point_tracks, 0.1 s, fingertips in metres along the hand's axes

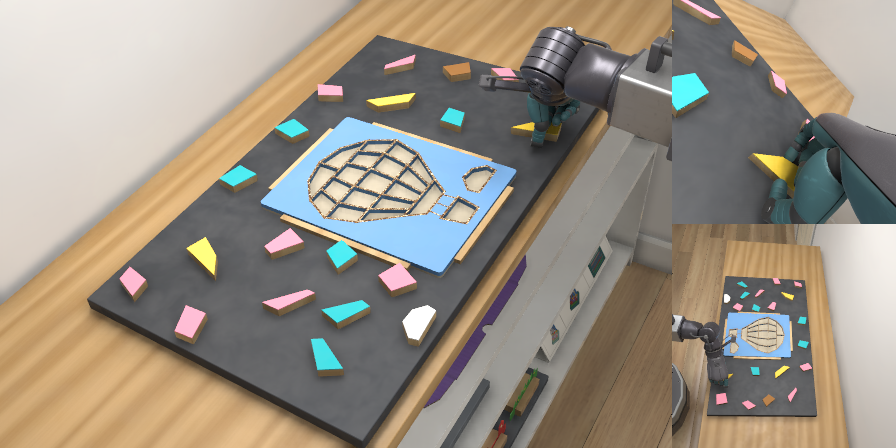R 319 -142 1305, 9 73 67, 29 -67 69, 9, tips 18 27 104, 18 66 105, 6 36 87, -8 31 78, -18 32 71. Base. Camera 830, -8 -73 -68
0: (545.1, 66.2, 1.224)
1: (538.0, 137.7, 1.295)
2: (540.2, 126.8, 1.315)
3 thumb: (0.018, 0.027, 0.104)
4 index: (0.018, 0.066, 0.105)
5 middle: (0.006, 0.036, 0.087)
6 ring: (-0.008, 0.031, 0.078)
7 little: (-0.018, 0.032, 0.071)
base: (0.000, 0.000, 0.000)

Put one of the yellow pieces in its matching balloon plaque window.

0: (545.1, 66.4, 1.225)
1: (538.3, 136.1, 1.299)
2: (539.8, 128.5, 1.312)
3 thumb: (0.018, 0.031, 0.102)
4 index: (0.019, 0.062, 0.103)
5 middle: (0.006, 0.034, 0.083)
6 ring: (-0.008, 0.030, 0.074)
7 little: (-0.016, 0.031, 0.067)
